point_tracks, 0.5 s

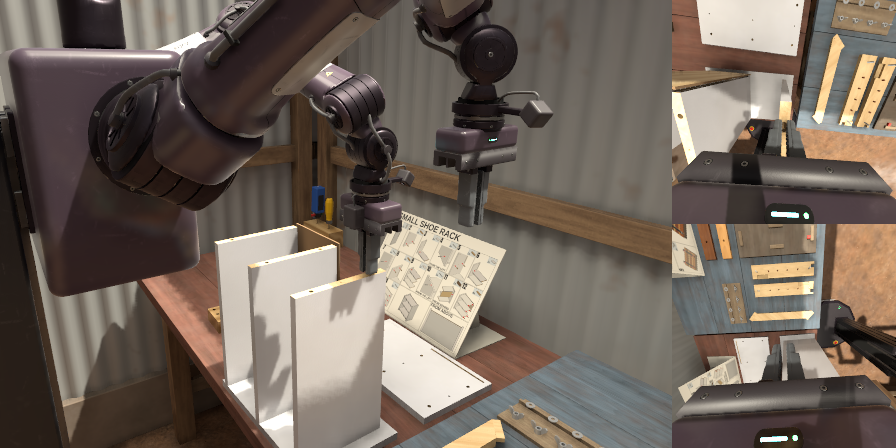R 184 -11 680, 0 95 31, -81 19 -56, 7. L 57 72 872, 0 95 31, 59 25 -77, 6. Base. Camera 711, 1 -95 -31
0: (477.3, 126.0, 0.643)
1: (476.3, 213.2, 0.688)
2: (463.0, 216.8, 0.673)
10: (369.1, 197.9, 0.835)
11: (372.4, 266.8, 0.861)
12: (362.8, 262.1, 0.882)
base: (0.000, 0.000, 0.000)

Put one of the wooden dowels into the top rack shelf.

0: (478.3, 126.0, 0.644)
1: (477.4, 213.1, 0.689)
2: (463.6, 216.8, 0.673)
10: (369.3, 197.6, 0.836)
11: (374.2, 267.3, 0.859)
12: (361.1, 260.8, 0.887)
